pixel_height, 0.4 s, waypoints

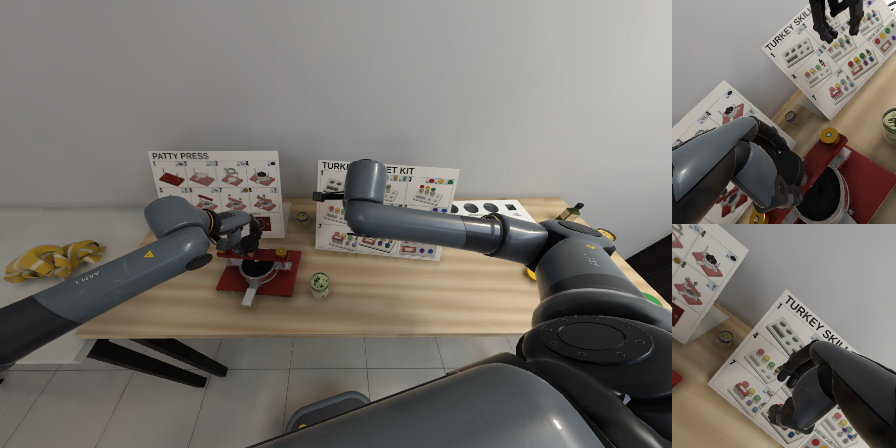R 40 443 433, -1 100 1, 5 -1 100, 34, tips 17 22 123, 26 72 124, 6 72 124, -13 41 66. L -239 489 372, 2 100 1, -34 2 -94, 45, tips 18 -14 124, 26 -76 125, 6 -76 125, -14 -43 56. Base. Camera 644, 0 74 67, 100 0 0

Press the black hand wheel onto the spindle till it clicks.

R350214201500500500499t500500500i500499500m500500500r500500500 L249244146500500500485t503465491i498519496m500517494r500500500
